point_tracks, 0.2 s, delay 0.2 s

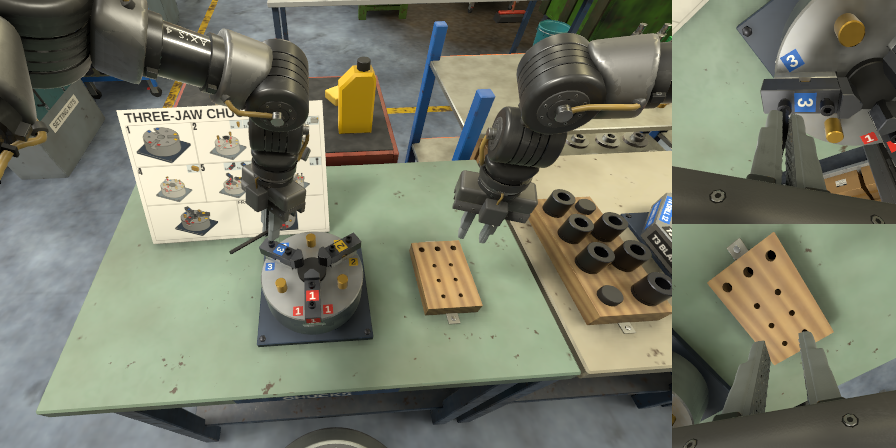R 248 16 593, 0 62 78, 96 22 -18, 26. L -121 13 612, -16 74 65, 74 53 -41, 5. Base. Camera 647, 0 -62 -78
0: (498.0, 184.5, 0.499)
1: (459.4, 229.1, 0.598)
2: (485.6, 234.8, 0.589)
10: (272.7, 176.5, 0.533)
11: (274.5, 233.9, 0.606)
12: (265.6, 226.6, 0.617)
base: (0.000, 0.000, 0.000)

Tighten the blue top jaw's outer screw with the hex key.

0: (497.1, 184.5, 0.499)
1: (458.7, 229.1, 0.597)
2: (484.9, 234.8, 0.589)
10: (270.8, 178.7, 0.534)
11: (273.4, 234.3, 0.610)
12: (266.4, 228.5, 0.618)
